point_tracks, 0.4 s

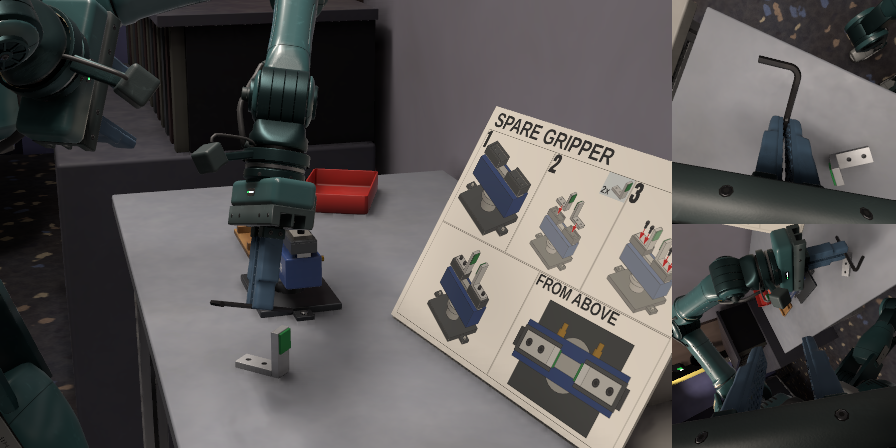R -184 -97 908, 26 22 94, -15 97 -19, 36. L -78 76 1072, -11 99 -6, -48 0 88, 5. Base. Camera 541, 0 -95 -31
0: (52.5, 62.1, 0.795)
1: (129.5, 82.1, 0.913)
2: (117.8, 142.8, 0.902)
10: (272.7, 181.5, 1.079)
11: (254.6, 295.9, 1.083)
12: (264.5, 297.4, 1.061)
base: (0.000, 0.000, 0.000)

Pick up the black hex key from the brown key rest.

0: (96.1, 57.4, 0.830)
1: (163.8, 89.3, 0.948)
2: (150.7, 146.0, 0.932)
10: (274.9, 115.5, 1.153)
11: (243.8, 215.3, 1.118)
12: (259.9, 215.7, 1.109)
base: (0.000, 0.000, 0.001)
